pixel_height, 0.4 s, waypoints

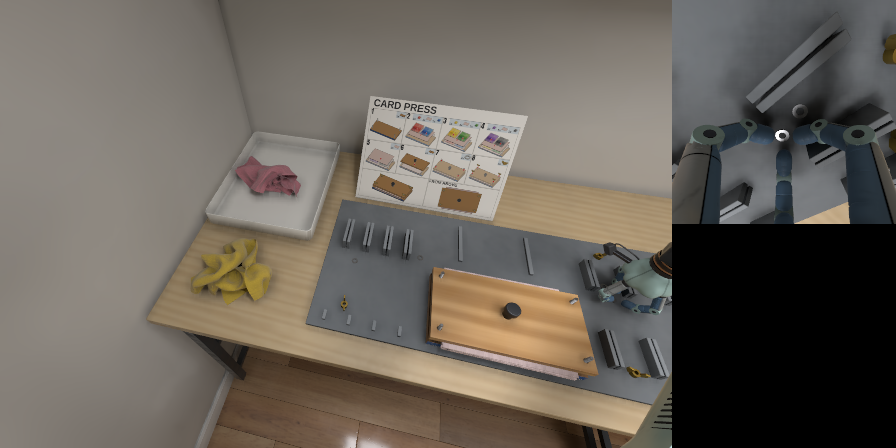R 692 723 328, 0 100 -1, 99 0 11, 23, tips 0 -20 133, 17 10 132, -17 10 133. Base. Camera 738, 0 79 61, 100 0 0

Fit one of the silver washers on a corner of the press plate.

R612299006500500500501t500500500i500500500m500500500 B500500500
